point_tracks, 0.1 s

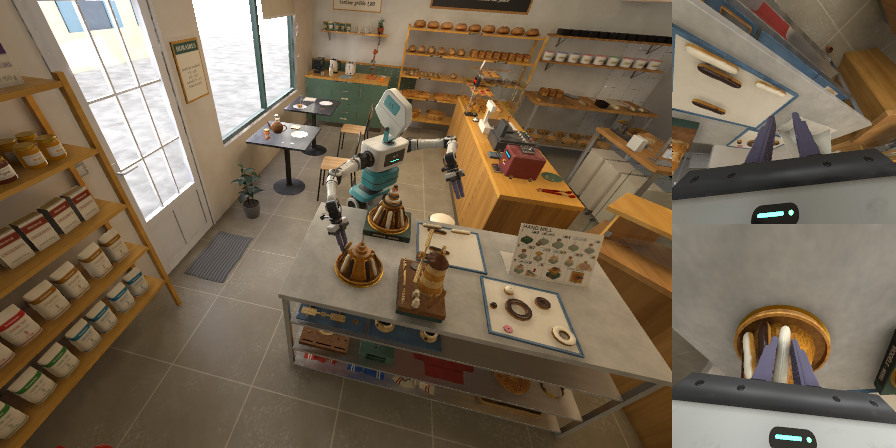R 48 134 1574, 26 87 41, 61 -48 63, 24. L 807 -180 1816, 30 95 10, 84 -31 45, 31. Base. Camera 1202, 5 -77 -64
0: (338.0, 228.3, 1.525)
1: (341.2, 248.9, 1.561)
2: (345.8, 244.7, 1.588)
10: (454.6, 177.5, 1.804)
11: (461.9, 194.3, 1.827)
12: (456.8, 196.4, 1.804)
base: (0.000, 0.000, 0.000)

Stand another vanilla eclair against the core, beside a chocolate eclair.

0: (338.2, 228.8, 1.529)
1: (341.4, 249.3, 1.564)
2: (345.7, 245.4, 1.590)
